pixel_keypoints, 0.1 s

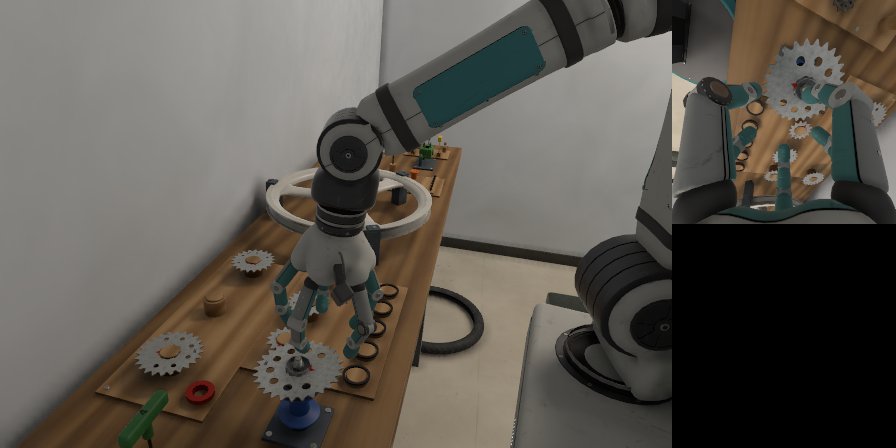R -16 135 657, -13 89 44, -64 -41 65, 80, tips 0 -53 146, 44 -14 146, 27 37 146, -27 37 146, -44 -14 146. Camera 553, 2 -90 -44

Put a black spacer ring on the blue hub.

R516530520518667536479617507t500511500i489503500m493491500r507490500l511504500
